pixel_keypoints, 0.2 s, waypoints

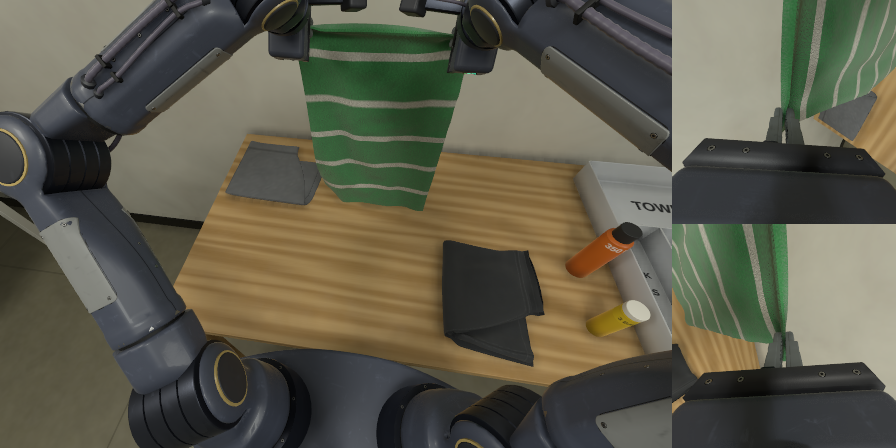R 188 -286 463, 12 -39 91, 7 -92 -40, 5. L -49 -316 485, 11 -39 92, -8 92 39, 4. Base. Head 8 55. Camera 780, 0 -57 -82

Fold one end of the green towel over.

R642192499616230497619208501 L444175501464216499465195503 B499501501 E499500
